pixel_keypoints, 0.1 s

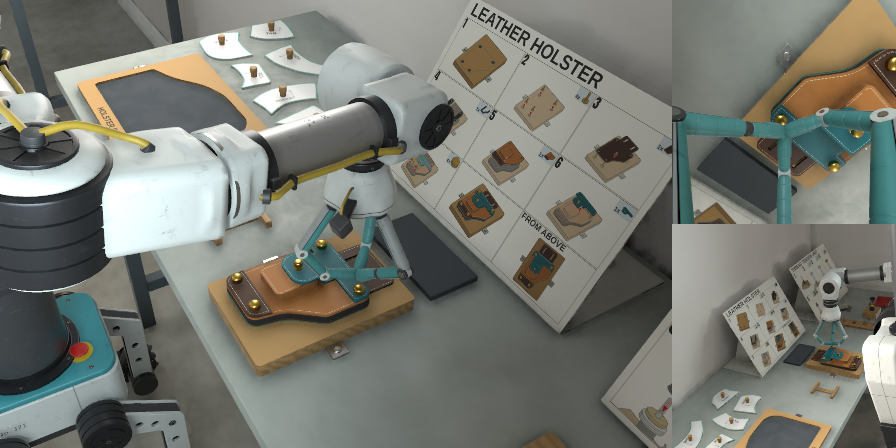R 27 83 932, -1 77 64, -69 -47 56, 0, tips 0 -5 166, 5 3 167, -5 3 167. Base. Camera 704, 0 -76 -64

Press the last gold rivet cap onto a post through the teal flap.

R516472511526591505502573511t500488501i509505501m491505500 B500500500
